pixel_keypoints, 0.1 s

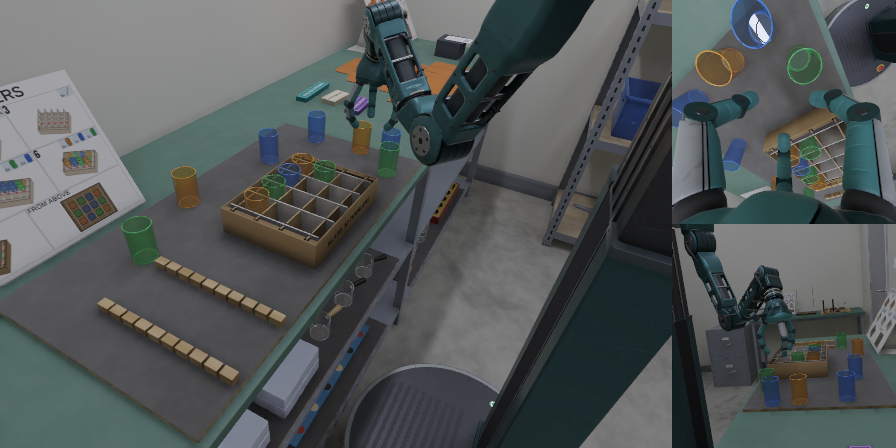R 84 -247 1021, -5 80 60, -6 60 -80, 67, tips 0 -42 152, 37 21 153, -36 21 152. Base. Camera 569, 5 -79 -61

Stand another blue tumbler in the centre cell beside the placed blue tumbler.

R552262535547326532546348535t500500500i500500500m500500500 B500500500
